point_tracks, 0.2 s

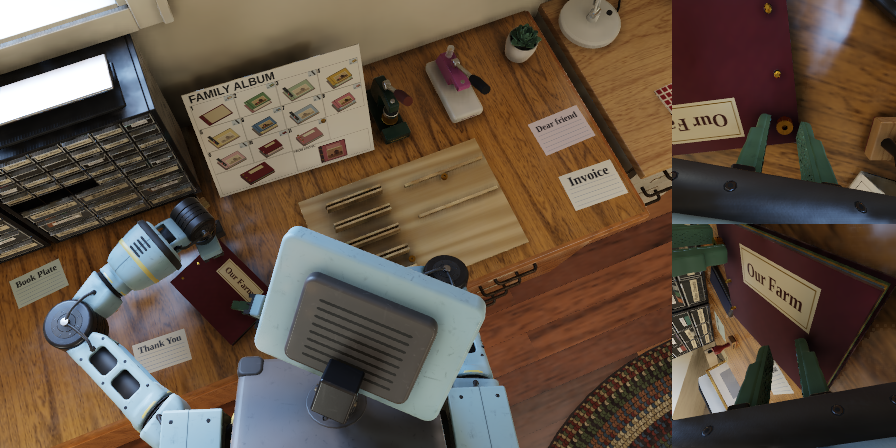R -219 195 1397, -76 -1 65, 59 41 69, 25. L -299 56 1451, 1 32 95, -43 -85 29, 29. Base. Camera 1435, 0 -32 -95
0: (276.7, 312.3, 1.318)
1: (234.2, 303.8, 1.381)
2: (247.6, 309.8, 1.412)
10: (200.9, 231.0, 1.337)
11: (208.0, 237.4, 1.458)
12: (215.4, 254.7, 1.444)
base: (0.000, 0.000, 0.000)

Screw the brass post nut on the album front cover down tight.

0: (276.7, 312.3, 1.321)
1: (234.5, 303.9, 1.385)
2: (248.3, 310.1, 1.416)
10: (200.7, 231.3, 1.340)
11: (210.8, 242.5, 1.457)
12: (212.2, 250.2, 1.451)
